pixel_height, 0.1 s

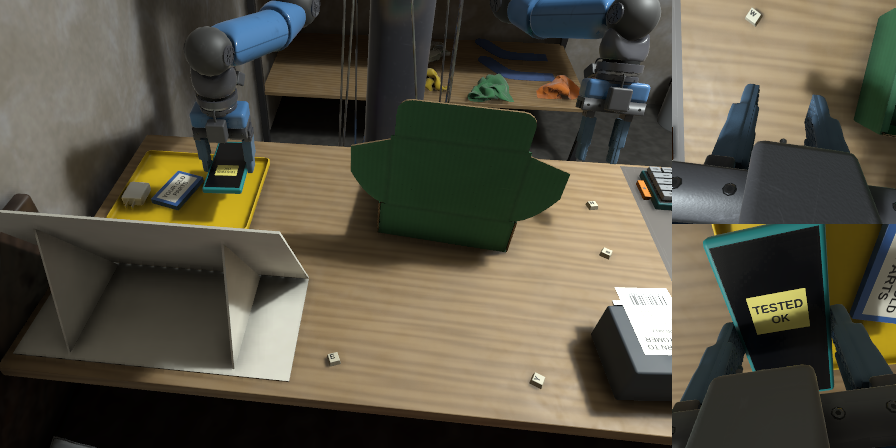R -205 602 779, -1 100 0, -100 -1 4, 72. L 449 542 722, -9 90 -42, -98 0 22, 40. Base. Camera 683, 0 70 71, 100 0 0

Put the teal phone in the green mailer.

R250151103500488499495 L596153141 B500500500
